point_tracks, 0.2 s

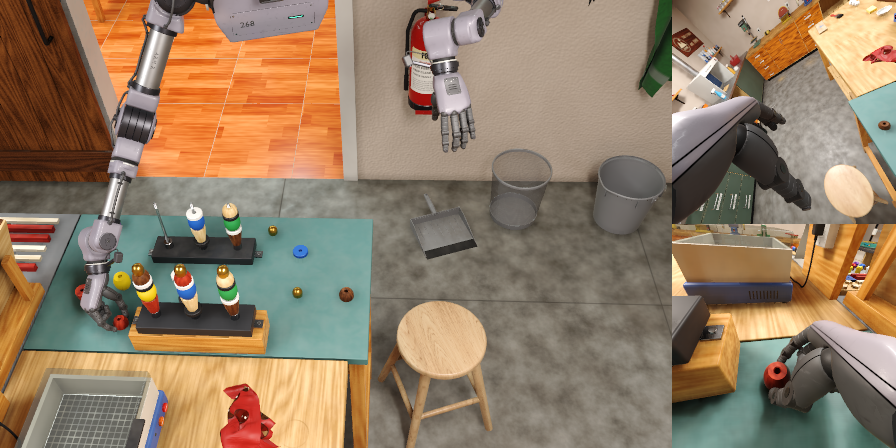R -579 257 1798, 48 74 47, -53 68 -52, 21, tips 14 21 124, 23 70 125, 5 44 73, -11 40 65, -27 38 58. L 254 -221 1616, 5 68 73, -20 -71 67, 96, tips 15 12 123, 26 -105 124, 5 -106 125, -16 -106 122, -40 -102 103. Base. Camera 1482, -5 -68 -73
0: (87.0, 288.5, 1.742)
1: (122.0, 314.0, 1.809)
2: (111.3, 325.6, 1.788)
3: (0.014, 0.021, 0.124)
4: (0.023, 0.070, 0.125)
5: (0.005, 0.044, 0.073)
6: (-0.011, 0.040, 0.065)
7: (-0.027, 0.038, 0.058)
10: (445.2, 88.9, 1.528)
11: (434.1, 115.5, 1.655)
12: (449.2, 145.8, 1.577)
13: (0.015, 0.012, 0.123)
14: (0.026, -0.105, 0.124)
15: (0.005, -0.106, 0.125)
16: (-0.016, -0.106, 0.122)
17: (-0.040, -0.102, 0.103)
base: (0.000, 0.000, 0.000)

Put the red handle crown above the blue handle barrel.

0: (85.7, 285.6, 1.733)
1: (118.9, 313.4, 1.797)
2: (112.1, 320.8, 1.784)
3: (0.016, 0.034, 0.122)
4: (0.022, 0.056, 0.122)
5: (0.005, 0.044, 0.070)
6: (-0.011, 0.040, 0.062)
7: (-0.027, 0.038, 0.057)
